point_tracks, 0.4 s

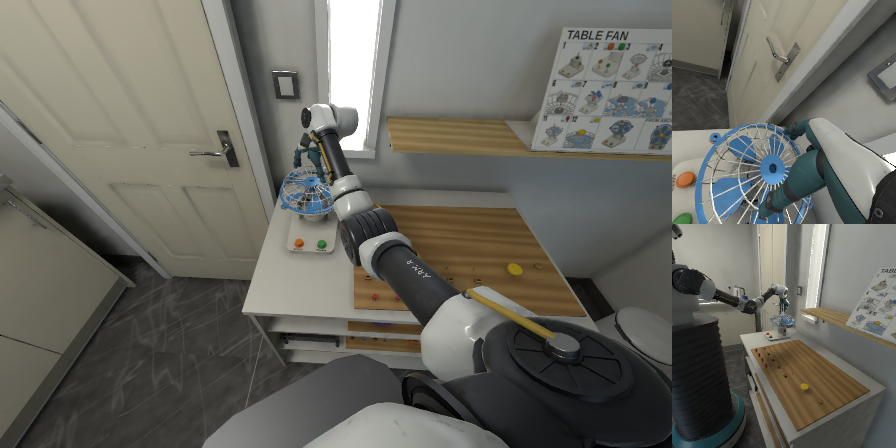R -84 -168 774, -5 69 72, -73 -51 44, 96, tips 16 -13 123, 23 106 124, 6 106 125, -11 40 69, -22 39 64. Base. Head -26 47. Camera 705, 1 -67 -74
0: (307.5, 135.1, 0.687)
1: (321.5, 178.5, 0.748)
2: (296.8, 163.4, 0.799)
3: (0.016, -0.013, 0.123)
4: (0.023, 0.106, 0.124)
5: (0.006, 0.106, 0.125)
6: (-0.011, 0.040, 0.069)
7: (-0.022, 0.039, 0.064)
base: (0.000, 0.000, 0.000)
head: (-0.455, 0.822)

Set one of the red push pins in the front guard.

0: (312.7, 140.4, 0.668)
1: (325.5, 181.9, 0.737)
2: (302.1, 170.9, 0.772)
3: (0.015, 0.003, 0.125)
4: (0.023, 0.090, 0.126)
5: (0.006, 0.092, 0.126)
6: (-0.010, 0.040, 0.066)
7: (-0.021, 0.039, 0.060)
